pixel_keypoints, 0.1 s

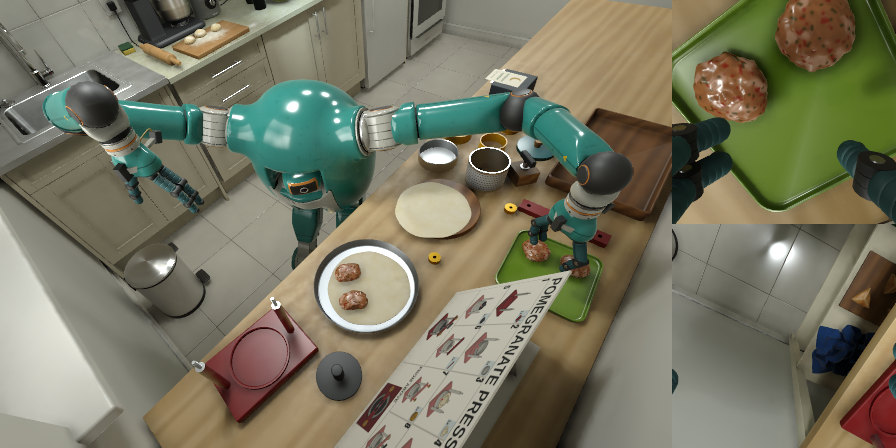R -369 -50 745, 13 62 77, 97 9 -23, 126, tips 0 -75 146, 12 74 147, -12 74 147. L 471 61 748, 12 62 78, 29 73 -62, 64, tips 0 41 145, 12 -40 147, -12 -40 147. Base. Camera 1658, -12 -62 -78

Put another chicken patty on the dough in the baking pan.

R298401500 L760491506751567503721519508t500500500i500500500m500500500 B500500500
